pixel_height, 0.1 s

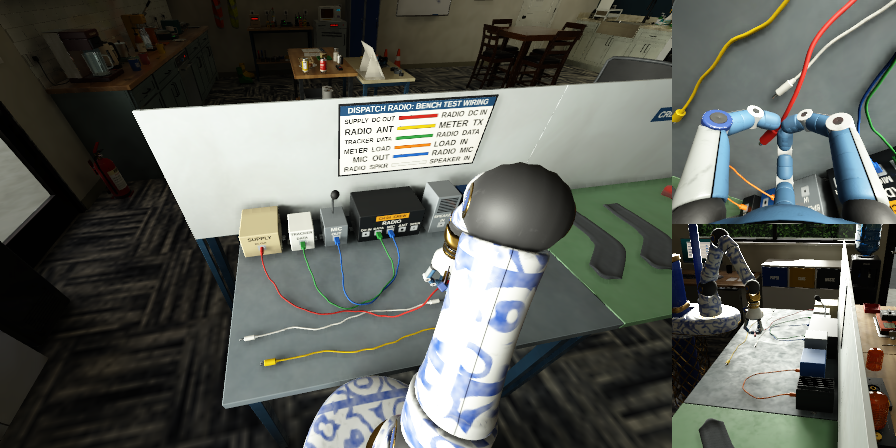R 299 642 454, 5 100 5, -51 -2 86, 2, tips 0 -13 132, 4 3 132, -7 5 131. Base. Head -10 42. Camera 721, 0 67 74, 100 0 0

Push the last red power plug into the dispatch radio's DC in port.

R421272083503463495498t500509495i489493491m509494493 B500500500
